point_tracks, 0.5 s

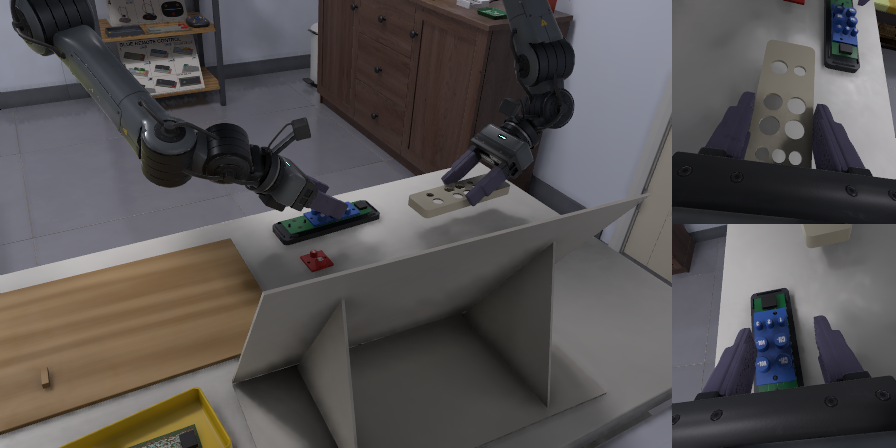R -13 -41 958, 70 28 66, 48 49 -72, 57. L 219 -63 1002, -73 68 -4, -49 -49 72, 55. Base. Camera 1316, 3 -83 -55
0: (272.2, 174.2, 0.879)
1: (316.9, 188.3, 0.985)
2: (338.6, 209.6, 0.930)
10: (510.2, 140.6, 1.007)
11: (447.0, 177.5, 1.029)
12: (475.0, 196.8, 0.975)
base: (0.000, 0.000, 0.000)

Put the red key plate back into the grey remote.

0: (250.7, 208.5, 0.807)
1: (301.1, 219.0, 0.915)
2: (324.4, 244.3, 0.858)
10: (510.3, 140.5, 1.006)
11: (448.9, 178.8, 1.025)
12: (473.2, 195.6, 0.978)
